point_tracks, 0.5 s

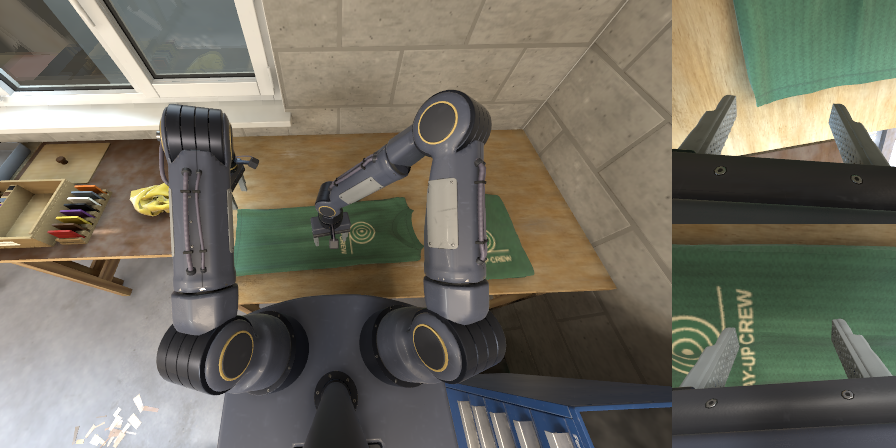R -18 51 804, -2 51 86, -98 16 -12, 80. L -332 -93 837, -2 64 77, -12 76 -63, 80. Base. Head -2 61. Camera 1584, 0 -48 -88
0: (329.6, 219.6, 0.701)
1: (344.4, 236.0, 0.810)
2: (314.6, 241.2, 0.799)
10: (226.7, 167.3, 0.744)
11: (232.3, 206.3, 0.805)
12: (243.1, 186.1, 0.868)
base: (0.000, 0.000, 0.000)
head: (-0.042, 1.064)

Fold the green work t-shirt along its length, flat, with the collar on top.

0: (322.0, 225.7, 0.698)
1: (338.7, 241.9, 0.805)
2: (308.4, 244.3, 0.801)
10: (227.7, 167.9, 0.741)
11: (233.2, 206.6, 0.804)
12: (244.3, 186.0, 0.866)
base: (0.000, 0.000, 0.001)
head: (-0.044, 1.063)
